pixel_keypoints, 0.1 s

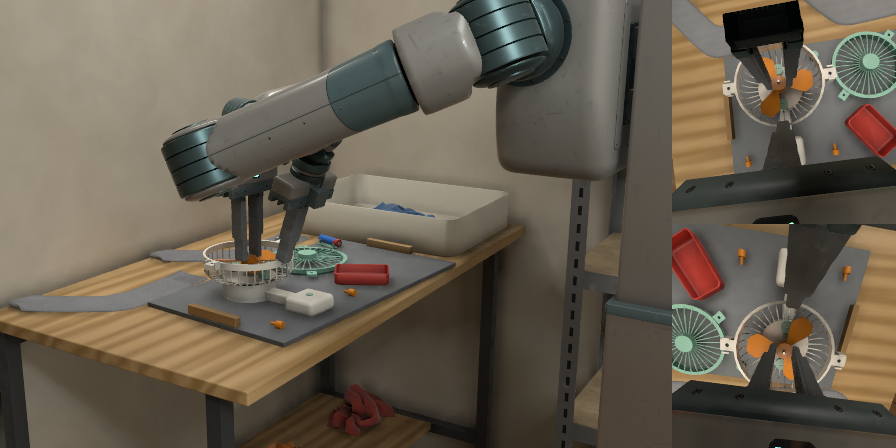R -169 54 1692, 0 97 25, -60 20 -77, 29. L -96 57 1634, -27 86 43, 60 -19 77, 0. Base. Camera 569, 0 -97 -25

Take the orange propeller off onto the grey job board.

R410442499414531493407534506 L463473503451556502444559502 B500500500
